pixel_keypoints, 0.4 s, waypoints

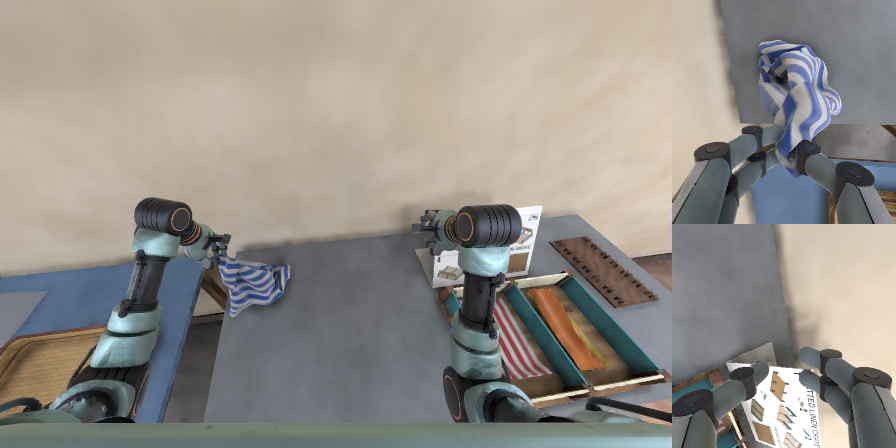R 247 23 601, 1 9 100, 1 -100 9, 26, tips 0 -22 146, 12 21 147, -12 21 147. L -342 95 654, 0 47 88, 1 88 -47, 0, tips 0 8 146, 12 -8 146, -12 -5 147. Base. Head 0 48. Camera 850, 0 -67 -74

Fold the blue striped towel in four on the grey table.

R613507498t500500500i500500500m500500500 L360521500382552499384542499t500471481i500522488m500524487 B500500500
